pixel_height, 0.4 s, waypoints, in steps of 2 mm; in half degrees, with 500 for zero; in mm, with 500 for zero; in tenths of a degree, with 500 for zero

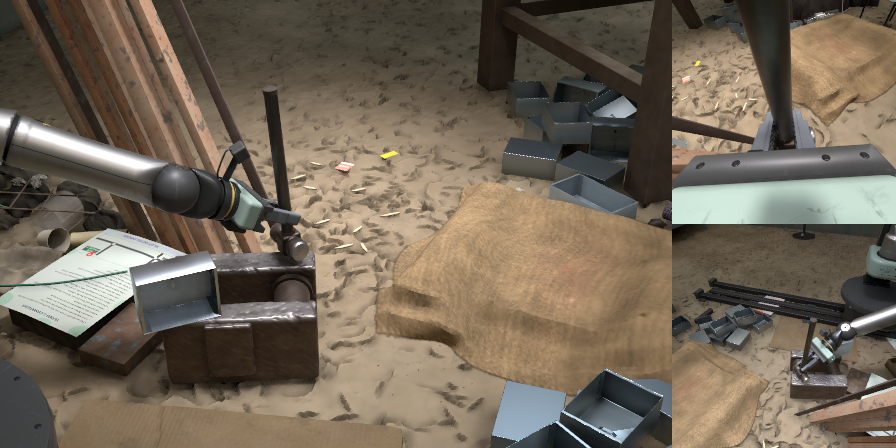R -97 730 1268, 74 49 46, 53 0 -85, 21. Base. Camera 951, -1 51 86, 100 2 0

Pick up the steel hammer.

R287214110498500502479
